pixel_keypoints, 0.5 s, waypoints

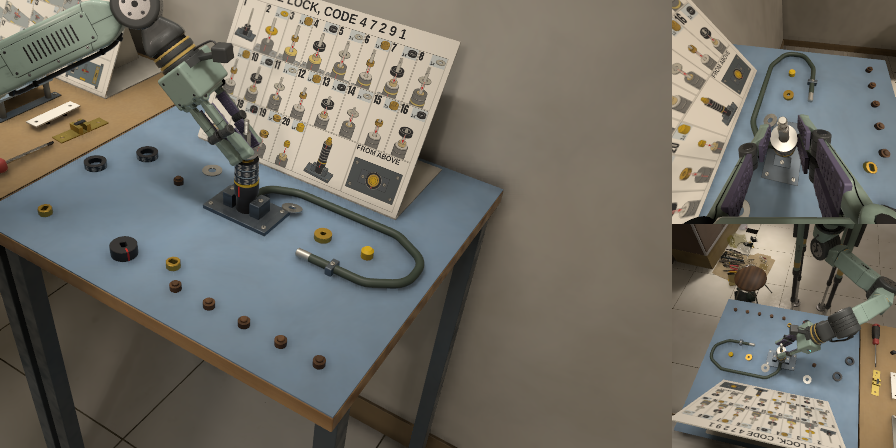R -141 -124 1040, 57 76 32, -35 57 -74, 33. Base. Camera 679, 8 -79 -61

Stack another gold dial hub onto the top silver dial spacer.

R357278499416360503397391494 B500500500
